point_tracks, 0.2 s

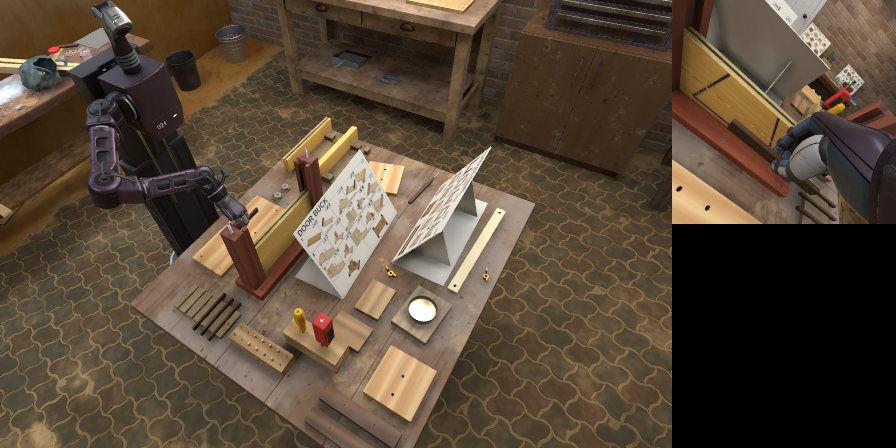R -310 -5 1407, 8 64 76, 83 39 -41, 3, tips 12 31 104, 20 46 105, 6 46 105, -8 35 47, -17 34 45. Base. Camera 1232, -8 -64 -77
0: (231.7, 196.5, 1.315)
1: (239.0, 220.0, 1.412)
2: (244.0, 222.7, 1.402)
3: (0.012, 0.031, 0.104)
4: (0.020, 0.046, 0.105)
5: (0.006, 0.046, 0.105)
6: (-0.008, 0.035, 0.047)
7: (-0.017, 0.034, 0.045)
base: (0.000, 0.000, 0.000)

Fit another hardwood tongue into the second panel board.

0: (247.4, 184.8, 1.312)
1: (253.9, 209.4, 1.408)
2: (258.5, 211.6, 1.400)
3: (0.014, 0.044, 0.100)
4: (0.019, 0.041, 0.103)
5: (0.005, 0.040, 0.102)
7: (-0.017, 0.034, 0.046)
